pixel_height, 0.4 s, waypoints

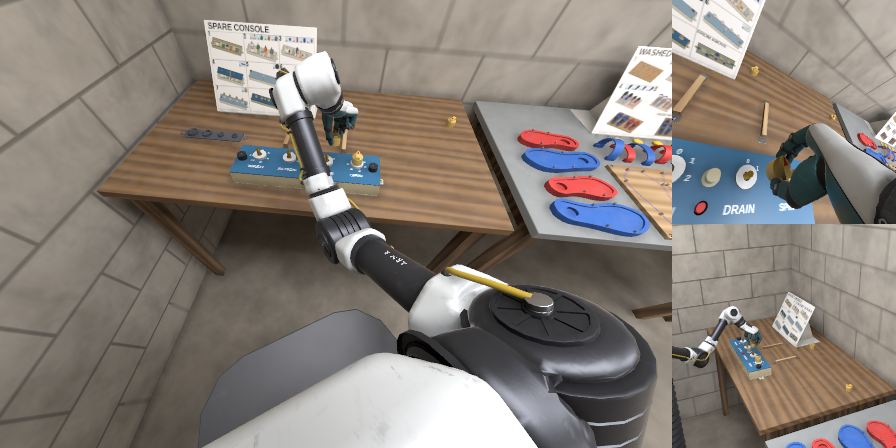R 9 401 569, 0 100 0, 47 0 88, 25, tips 15 26 124, 23 67 125, 6 67 125, -10 43 56, -22 42 51. Base. Head -25 52. Camera 554, 3 83 55, 100 -3 0

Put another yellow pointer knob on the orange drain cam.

R325135152500533500485t503527491i498485495m500487495r500500500l501500500 B500500500 E501500
